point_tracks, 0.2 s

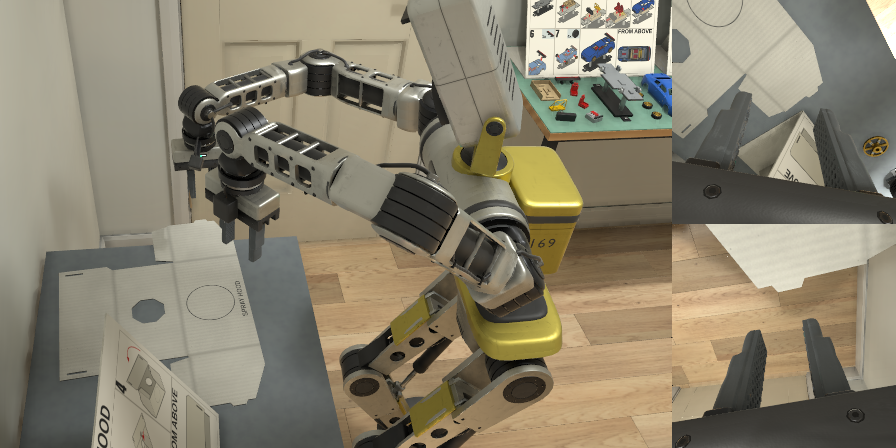R -280 -71 1576, -8 75 65, -96 12 -25, 29. L -148 31 1178, -9 75 65, 77 47 -44, 48. Base. Camera 1068, 9 -75 -65
0: (199.3, 142.0, 1.498)
1: (213.1, 187.9, 1.583)
2: (189.6, 190.4, 1.570)
10: (241.2, 182.4, 1.100)
11: (256.3, 253.4, 1.163)
12: (225.3, 232.6, 1.192)
base: (0.000, 0.000, 0.000)

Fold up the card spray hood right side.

0: (197.6, 150.2, 1.508)
1: (207.8, 195.5, 1.591)
2: (191.1, 197.2, 1.582)
10: (240.7, 221.4, 1.104)
11: (255.6, 285.2, 1.175)
12: (225.4, 272.6, 1.190)
